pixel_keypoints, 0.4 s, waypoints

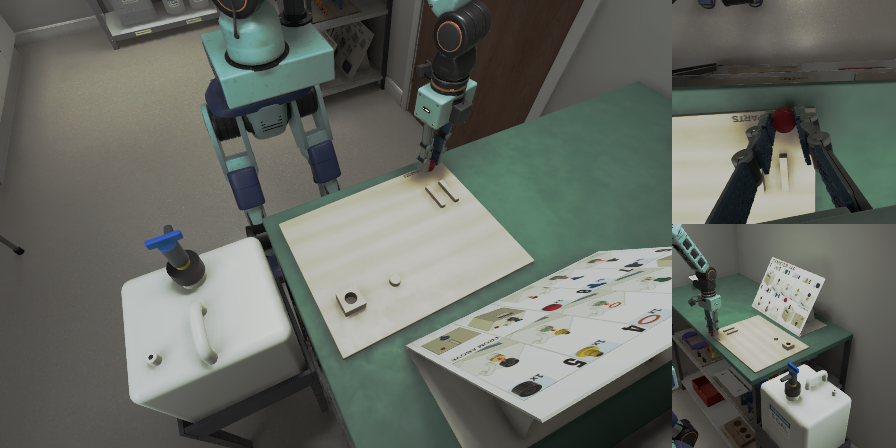R 209 -144 783, 4 58 82, 79 -52 33, 25. Base. Camera 597, -3 -58 -81

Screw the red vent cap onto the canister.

R604326484590398491597393481 B500500500
